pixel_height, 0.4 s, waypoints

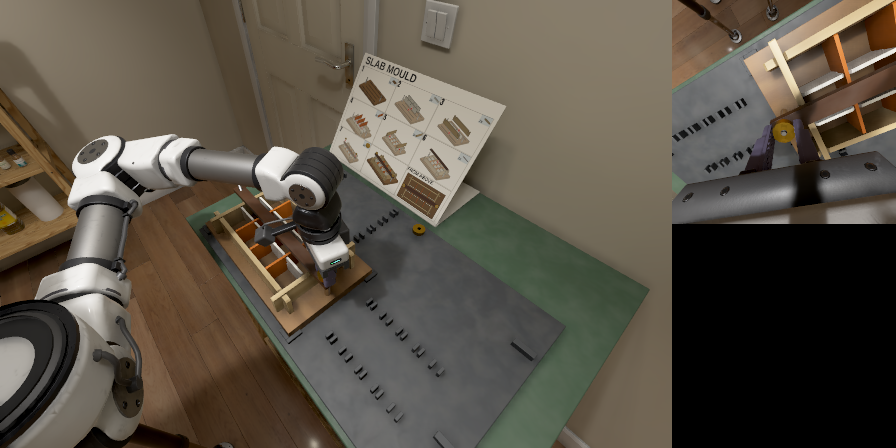R -41 490 320, 0 100 0, -44 0 90, 27. Base. Camera 596, -3 74 67, 100 4 0

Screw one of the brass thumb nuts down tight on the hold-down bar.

R324271106500557499515 B500500500
